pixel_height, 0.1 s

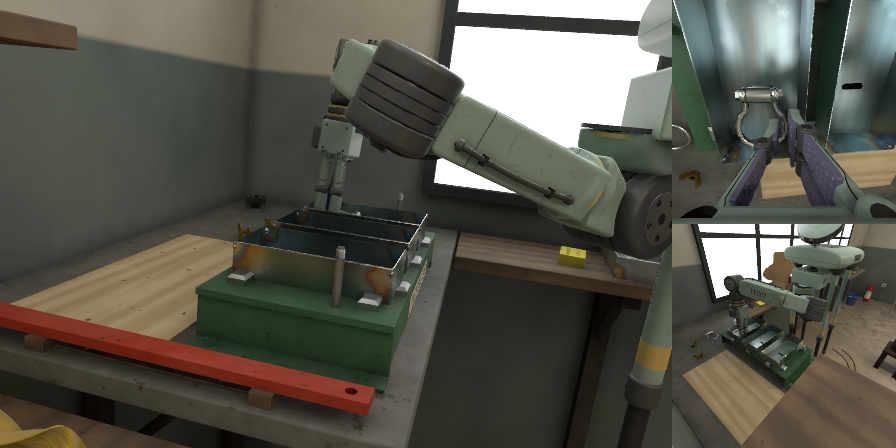R 4 181 885, -9 99 -7, -28 -10 -95, 9. Base. Camera 289, 2 23 97, 100 -9 0

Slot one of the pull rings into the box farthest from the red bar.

R326216094499500492491 B500500500
